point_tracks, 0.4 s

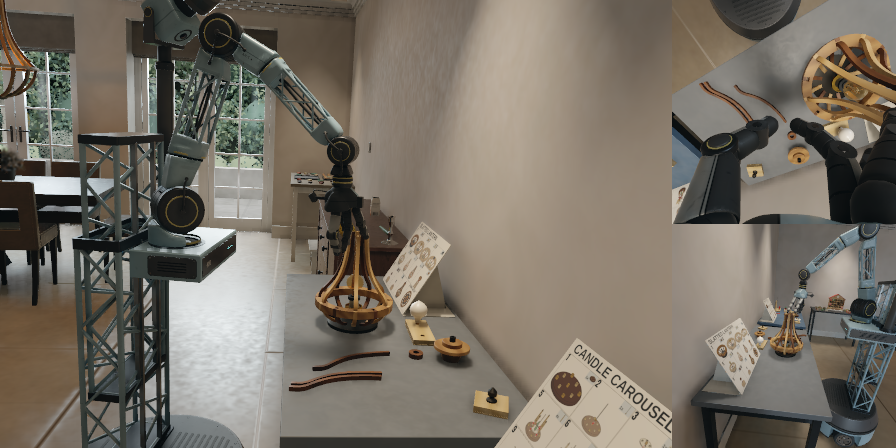R 13 65 1542, -3 98 20, 42 -17 89, 15, tips 0 -20 175, 30 125 157, 0 18 178, -30 123 158. Base. Camera 674, 5 -98 -20
0: (340.7, 204.7, 1.518)
1: (337.0, 246.5, 1.526)
2: (341.9, 244.0, 1.558)
3: (0.000, -0.020, 0.175)
4: (0.030, 0.125, 0.157)
5: (0.000, 0.018, 0.178)
6: (-0.030, 0.123, 0.158)
base: (0.000, 0.000, 0.000)

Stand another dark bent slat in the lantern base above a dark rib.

0: (345.5, 233.2, 1.480)
1: (344.1, 276.2, 1.487)
2: (343.6, 272.6, 1.521)
6: (-0.030, 0.125, 0.157)
